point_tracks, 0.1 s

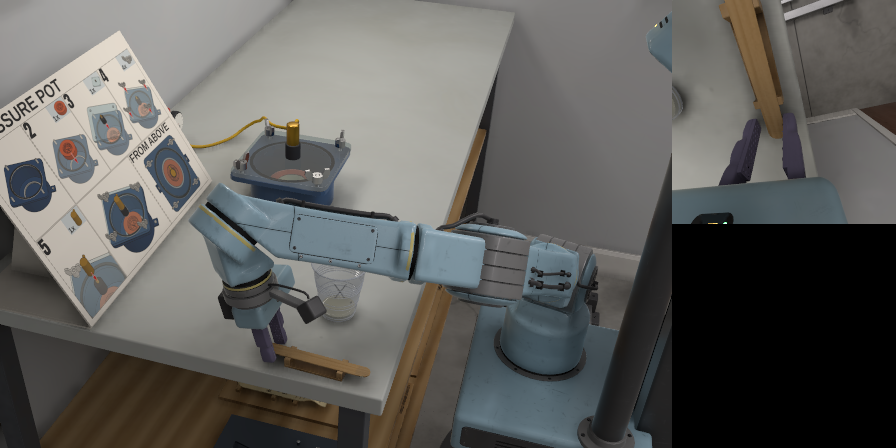R -87 165 1045, 20 86 47, -33 51 -79, 27. Camera 732, 3 -84 -55
0: (245.5, 273.1, 0.989)
1: (275.5, 338.0, 1.064)
2: (261.2, 360.8, 1.027)

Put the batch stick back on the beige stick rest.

0: (245.5, 273.0, 0.989)
1: (276.3, 336.7, 1.066)
2: (260.4, 361.9, 1.025)
